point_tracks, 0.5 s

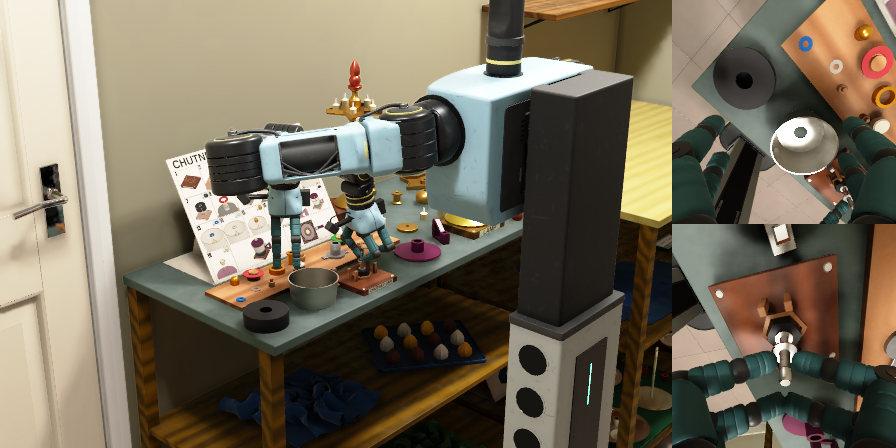R 74 74 2126, 17 87 47, -56 -31 77, 9, tips 19 -12 109, 19 13 110, -19 6 108, -19 -6 108. L -98 51 1965, 0 93 37, -7 -36 93, 101, tips 18 59 131, 19 -59 131, -19 -59 131, -19 59 131. Base. Camera 887, -1 -93 -36
0: (361.2, 208.6, 2.070)
1: (374.2, 260.4, 2.115)
2: (366.0, 255.8, 2.137)
3: (0.019, -0.012, 0.109)
4: (0.019, 0.013, 0.110)
5: (-0.019, 0.006, 0.108)
6: (-0.019, -0.006, 0.108)
10: (283.6, 191.0, 1.921)
11: (284.2, 237.2, 2.022)
12: (285.8, 261.3, 1.909)
13: (0.018, 0.059, 0.131)
14: (0.019, -0.059, 0.131)
15: (-0.019, -0.059, 0.131)
16: (-0.019, 0.059, 0.131)
base: (0.000, 0.000, 0.000)

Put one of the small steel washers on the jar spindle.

0: (361.5, 215.7, 2.076)
1: (373.1, 266.5, 2.124)
2: (367.5, 263.3, 2.140)
3: (0.019, -0.009, 0.107)
4: (0.019, 0.006, 0.105)
5: (-0.019, 0.004, 0.106)
6: (-0.019, -0.002, 0.106)
10: (283.6, 191.0, 1.922)
11: (284.2, 237.1, 2.022)
12: (285.8, 261.3, 1.909)
